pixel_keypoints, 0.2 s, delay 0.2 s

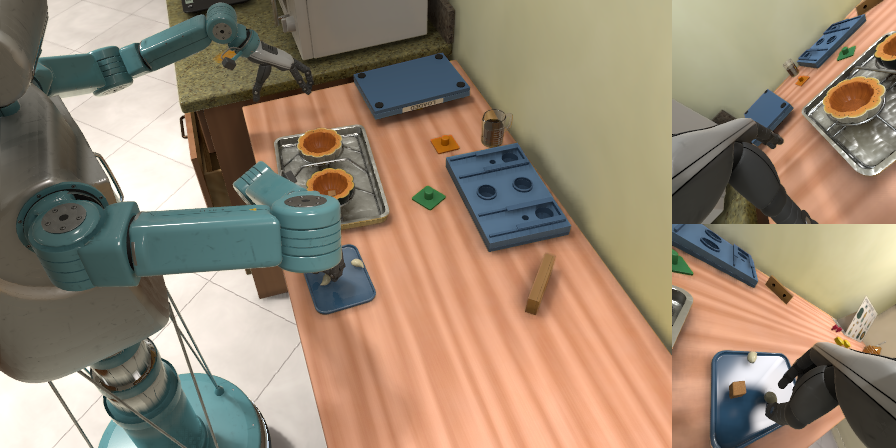R -22 92 1205, 9 68 72, 85 33 -41, 14, tips 15 26 125, 15 67 126, 6 44 74. L -127 -314 1509, 9 69 72, -98 19 -6, 96, tips 15 17 120, 21 -107 124, 4 -111 123. Base. Camera 969, -9 -68 -72

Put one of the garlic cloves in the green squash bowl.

R482515509480571510497583508t500500500i500501500m500500499 L439238500t501500500i500496497m500500500 B500500500
